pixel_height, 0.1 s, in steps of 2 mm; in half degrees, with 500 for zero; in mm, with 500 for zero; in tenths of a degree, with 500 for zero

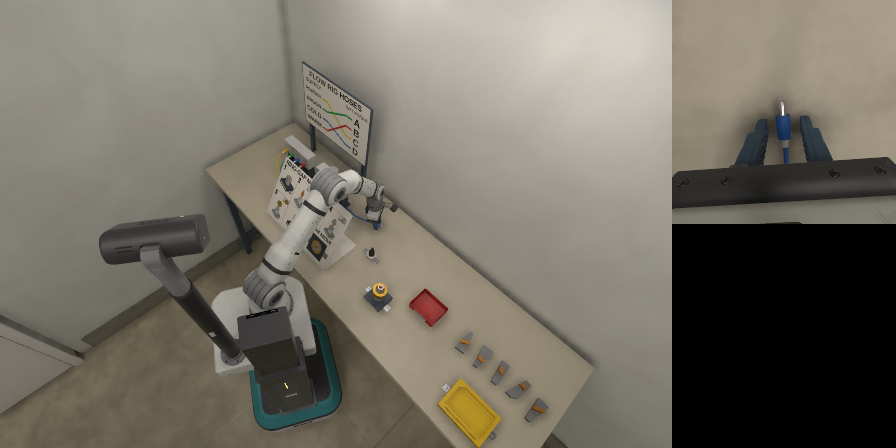R 202 1332 936, 16 99 -6, -37 0 -93, 35. Base. Camera 2195, 1 82 57, 100 -1 0

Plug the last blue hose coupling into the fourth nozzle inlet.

R376223431500500500465 B500500500
